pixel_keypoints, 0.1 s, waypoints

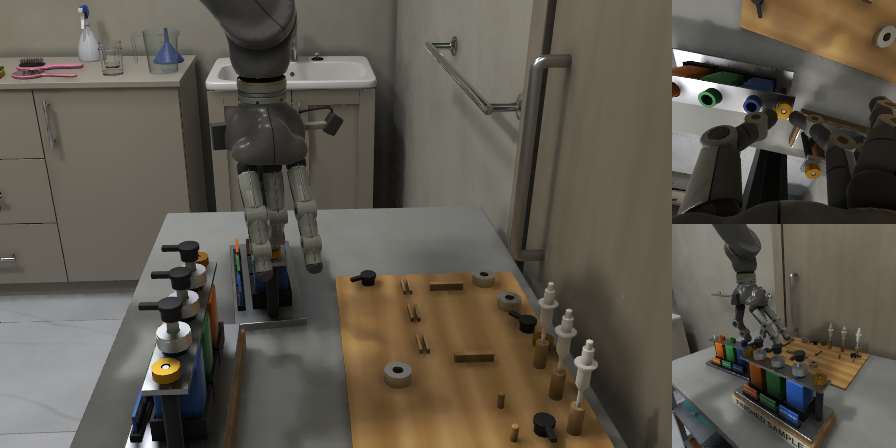R -88 9 919, 1 91 42, 29 40 -87, 15, tips 0 -21 175, 30 113 166, 0 17 176, -30 113 166. Camera 537, 0 -91 -42

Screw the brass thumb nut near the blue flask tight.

R426381498417504494450513506t500494501i500509493m500508501r500510492
